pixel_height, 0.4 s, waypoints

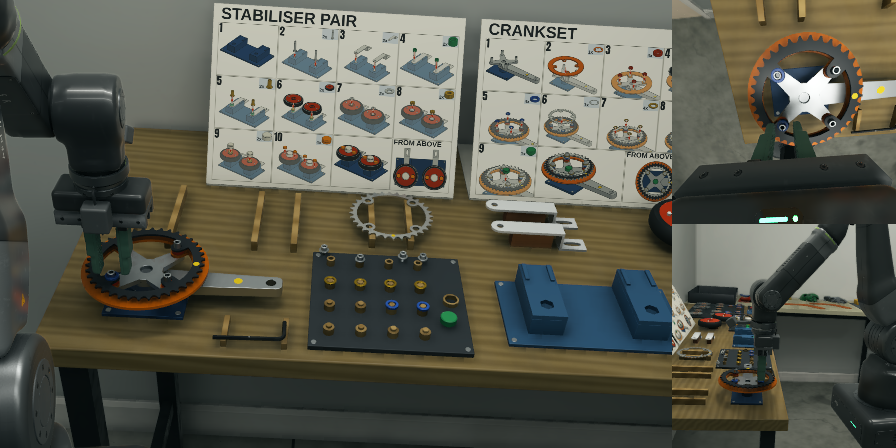R -256 658 831, 0 100 0, 100 0 -1, 25. Base. Camera 737, 3 57 82, 100 -5 0

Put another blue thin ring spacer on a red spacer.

R225251099500500500503 B500500500
